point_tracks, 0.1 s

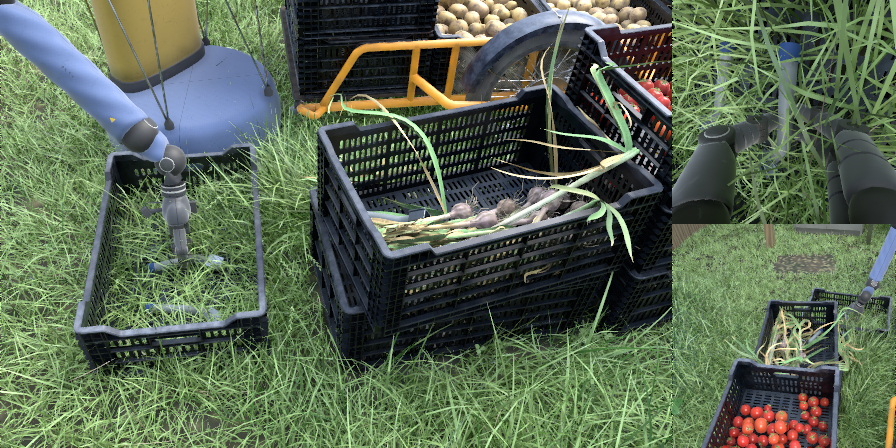R -397 89 1592, 2 92 38, -27 -36 89, 15, tips 0 -18 176, 15 19 178, -15 19 178. Camera 1251, 2 -71 -71
0: (176.3, 214.4, 1.547)
1: (182.2, 260.2, 1.577)
2: (181.6, 254.7, 1.608)
3: (0.000, -0.018, 0.176)
4: (0.015, 0.019, 0.178)
5: (-0.015, 0.019, 0.178)

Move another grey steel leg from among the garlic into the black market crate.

0: (176.8, 215.9, 1.551)
1: (182.6, 260.3, 1.587)
2: (182.2, 257.1, 1.606)
3: (0.000, 0.004, 0.165)
4: (0.015, 0.001, 0.170)
5: (-0.015, 0.002, 0.171)
